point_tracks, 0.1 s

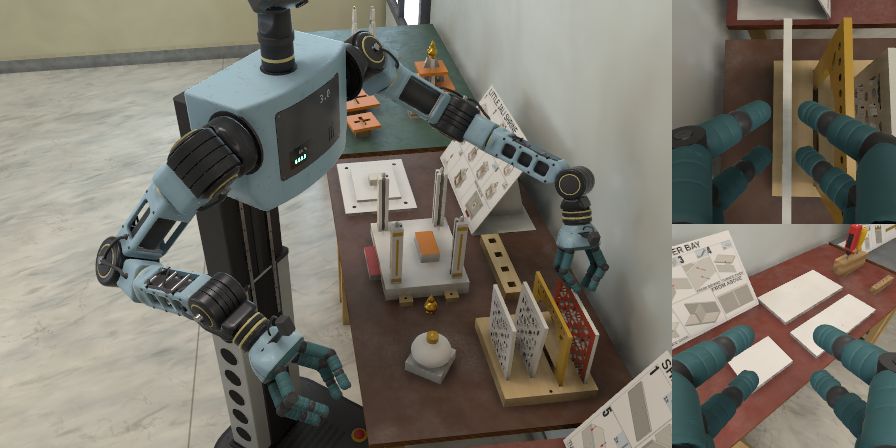R -13 258 975, 76 64 -14, -56 52 -64, 38, tips 19 -27 131, 19 27 131, -19 27 131, -19 -27 131. L 530 129 1435, 11 98 14, -99 11 -3, 17, tips 19 17 131, 19 -17 131, -19 -17 131, -19 17 131. Base. Camera 1198, -3 -79 -62
0: (265.8, 344.3, 0.992)
1: (337.4, 385.1, 0.994)
2: (314.9, 412.5, 0.956)
3: (0.019, -0.027, 0.131)
4: (0.019, 0.027, 0.131)
5: (-0.019, 0.027, 0.131)
6: (-0.019, -0.027, 0.131)
10: (576.7, 228.2, 1.418)
11: (571.5, 283.8, 1.434)
12: (588.4, 281.7, 1.435)
13: (0.019, 0.017, 0.131)
14: (0.019, -0.017, 0.131)
15: (-0.019, -0.017, 0.131)
16: (-0.019, 0.017, 0.131)
base: (0.000, 0.000, 0.000)

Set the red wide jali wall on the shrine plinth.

0: (265.9, 344.2, 0.992)
1: (337.5, 385.0, 0.994)
2: (314.8, 412.5, 0.956)
5: (-0.019, 0.028, 0.131)
6: (-0.019, -0.028, 0.131)
10: (575.0, 236.7, 1.428)
11: (569.8, 291.7, 1.444)
12: (586.6, 289.7, 1.446)
13: (0.019, 0.016, 0.130)
base: (0.000, 0.000, -0.001)
